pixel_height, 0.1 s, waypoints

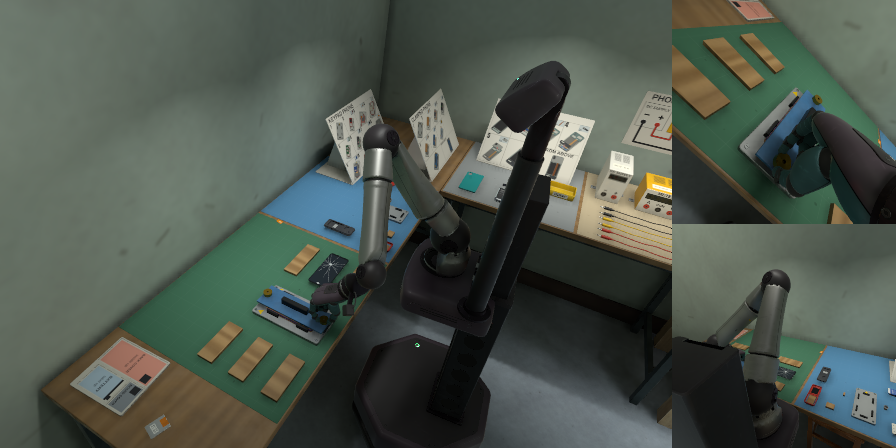R 13 965 788, 0 100 0, -95 0 30, 8, tips 13 30 124, 16 63 125, 6 45 63, -10 42 57, -22 41 51. Base. Camera 1012, 3 62 79, 100 -5 0

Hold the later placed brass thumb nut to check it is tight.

R323318048501499500492t509530488i504473488m500500500r501499500l500500500 B500499500
